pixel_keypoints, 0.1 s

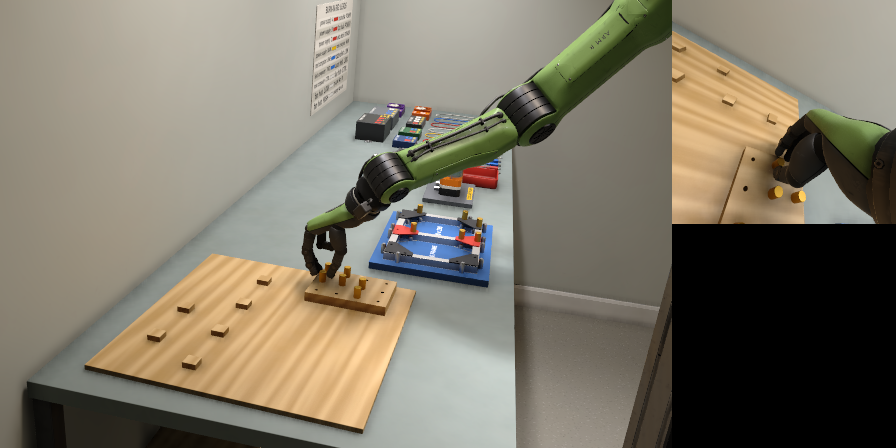R -23 83 1278, -7 93 36, -86 -24 45, 15, tips 15 32 124, 24 61 126, 6 62 126, -10 41 66. Base. Camera 592, 7 -93 -36

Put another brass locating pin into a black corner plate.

R491477501495571501479564501t500500500i500500500m500500500r500500499
